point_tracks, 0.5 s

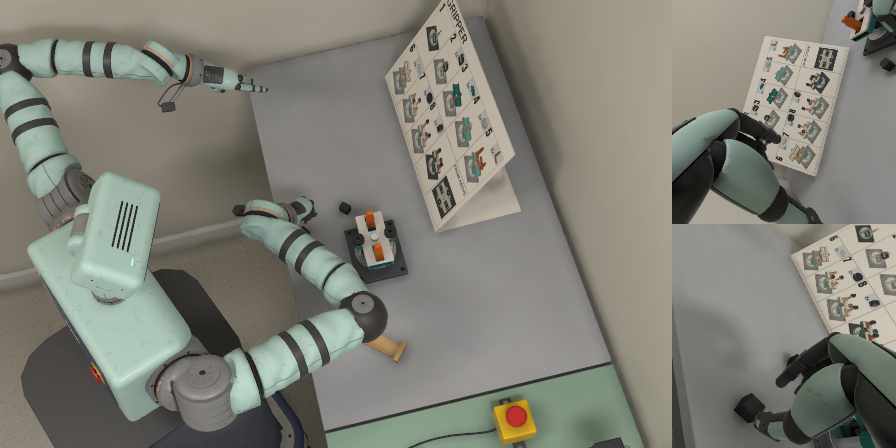R -72 -1 1998, 7 45 89, 67 -68 29, 18, tips 12 18 104, 13 60 105, 6 37 62. L -194 -280 1958, 38 8 92, -92 -5 39, 61, tips 13 11 103, 13 -89 104, 5 -37 63. Base. Camera 1838, -7 -44 -89
0: (294.6, 196.0, 1.891)
1: (294.8, 228.8, 1.993)
2: (306.9, 216.7, 2.004)
3: (0.012, 0.018, 0.104)
4: (0.013, 0.060, 0.105)
5: (0.006, 0.037, 0.062)
10: (212.8, 75.1, 1.848)
11: (224.7, 88.4, 1.974)
12: (259.0, 88.3, 1.943)
13: (0.013, 0.011, 0.103)
14: (0.013, -0.089, 0.104)
15: (0.005, -0.037, 0.063)
base: (0.000, 0.000, 0.000)

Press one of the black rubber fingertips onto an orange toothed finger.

0: (296.0, 201.0, 1.909)
1: (296.2, 232.8, 2.012)
2: (308.2, 220.9, 2.022)
4: (0.013, 0.061, 0.105)
10: (212.8, 75.1, 1.848)
11: (224.8, 88.4, 1.974)
12: (259.0, 88.3, 1.943)
13: (0.013, 0.010, 0.103)
